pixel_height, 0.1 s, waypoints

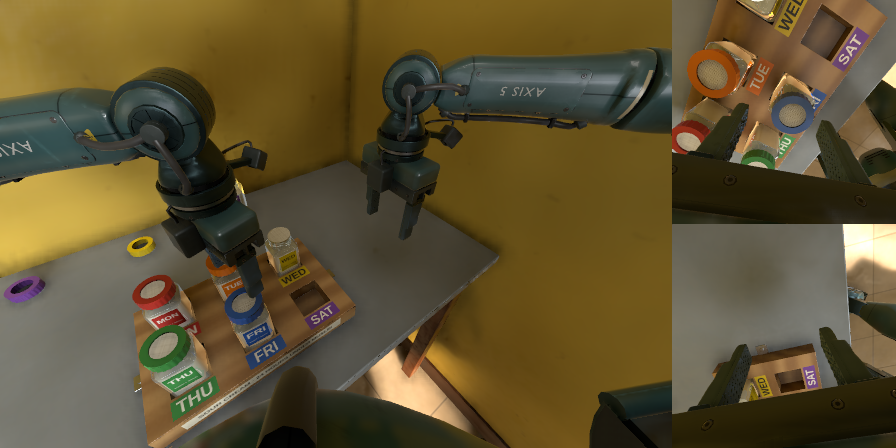R 90 277 331, 0 100 0, 57 0 -82, 70. L -138 277 216, 0 100 0, 78 1 -62, 70. Base. Head -8 41. Camera 444, 0 66 75, 100 0 0

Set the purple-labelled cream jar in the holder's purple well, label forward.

R387218167500500500500 L235271167500500500500 B503501399 E501500
